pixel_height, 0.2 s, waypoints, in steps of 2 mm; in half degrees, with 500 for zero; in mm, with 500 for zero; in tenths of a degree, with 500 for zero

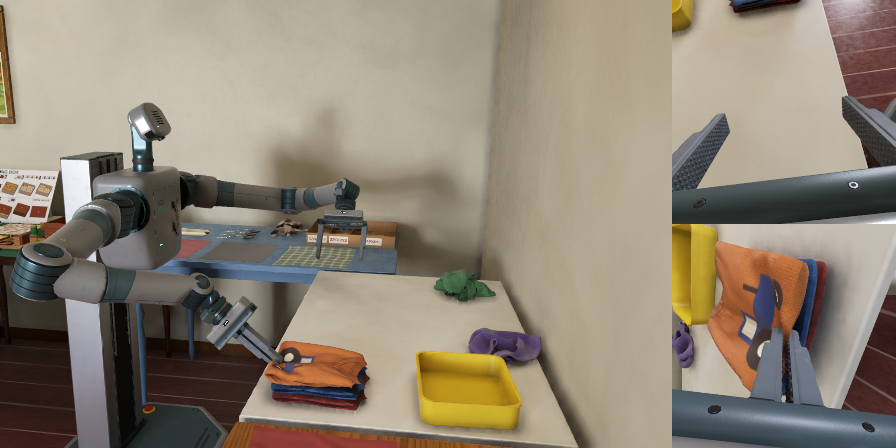R -136 630 1261, 76 64 -10, -64 77 3, 5. L 20 504 1759, -9 71 -70, -99 0 13, 128. Base. Camera 1472, 0 22 98, 100 -2 0

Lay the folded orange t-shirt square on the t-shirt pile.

R277356426501500500542 L339254484501499500500 B501500500
